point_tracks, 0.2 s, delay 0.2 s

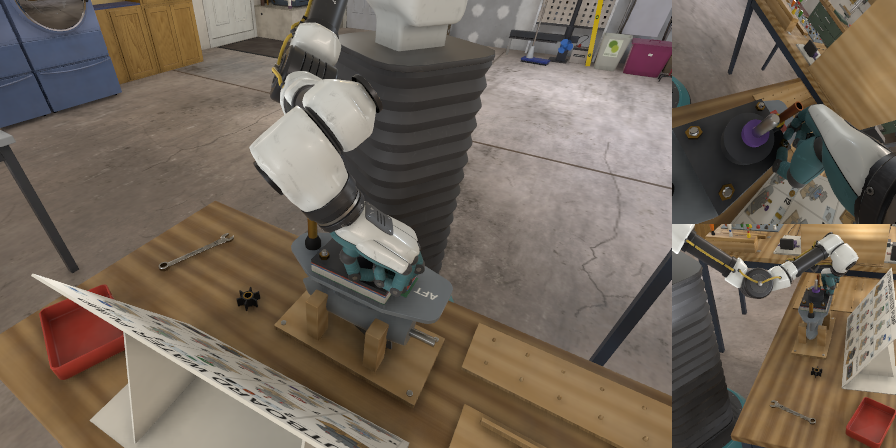R 59 82 503, -2 79 61, 100 5 -3, 5, tips 19 33 106, 18 63 107, 6 43 71, -10 40 63, -21 40 57. Base. Camera 562, 1 -79 -61
0: (388.5, 211.4, 0.430)
1: (369.7, 283.1, 0.503)
2: (388.1, 284.1, 0.502)
3: (0.019, 0.033, 0.106)
4: (0.018, 0.063, 0.107)
5: (0.006, 0.043, 0.071)
6: (-0.010, 0.040, 0.063)
7: (-0.021, 0.040, 0.057)
base: (0.000, 0.000, 0.000)

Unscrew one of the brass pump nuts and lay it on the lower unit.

0: (387.7, 210.0, 0.430)
1: (372.2, 280.2, 0.506)
2: (386.1, 285.0, 0.499)
3: (0.018, 0.037, 0.106)
4: (0.018, 0.058, 0.107)
5: (0.006, 0.043, 0.074)
6: (-0.010, 0.040, 0.066)
7: (-0.021, 0.039, 0.060)
